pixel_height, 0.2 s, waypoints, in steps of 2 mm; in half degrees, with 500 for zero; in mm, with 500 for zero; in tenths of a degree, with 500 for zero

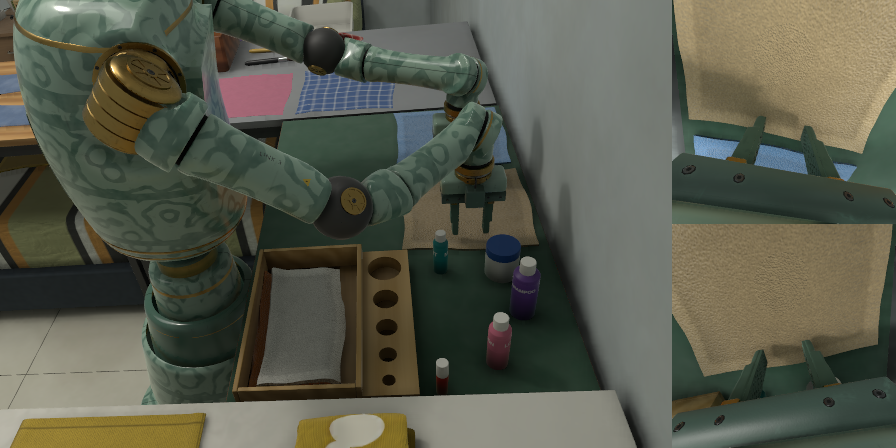R 176 742 879, 0 100 0, 100 0 -5, 45. L 186 742 1077, -1 100 1, -100 -1 5, 45. Base. Camera 1537, -7 63 78, 99 10 0

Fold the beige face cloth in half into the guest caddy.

R469231390501500499500 L458172390499501501500 B501501500
